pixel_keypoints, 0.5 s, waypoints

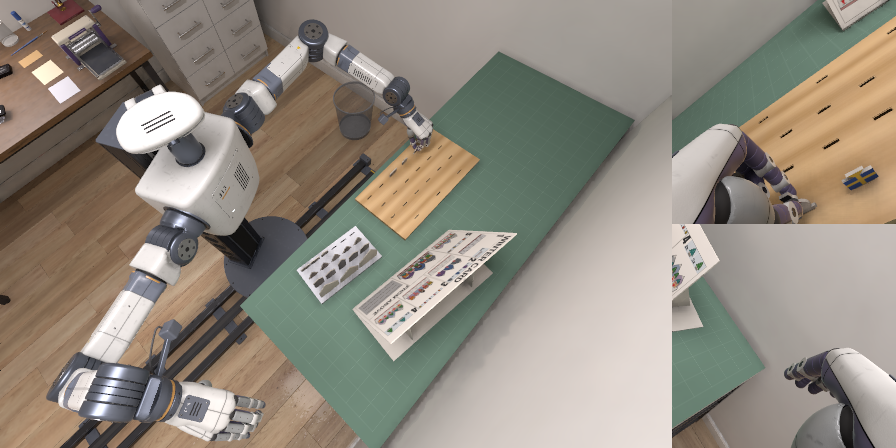R -202 336 651, 8 39 92, 94 27 -19, 96, tips 15 -12 123, 21 106 124, 4 106 125, -13 107 122, -28 104 102. L 296 -281 1222, 15 45 88, -76 -52 39, 0, tips 15 -39 125, 17 -55 126, 6 -44 74, -10 -41 66, -21 -39 59. Base. Camera 1877, -8 -39 -92

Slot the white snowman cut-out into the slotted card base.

R369765500 L583343484t501491497i502508497m500500497r500500497l501499497 B500500500
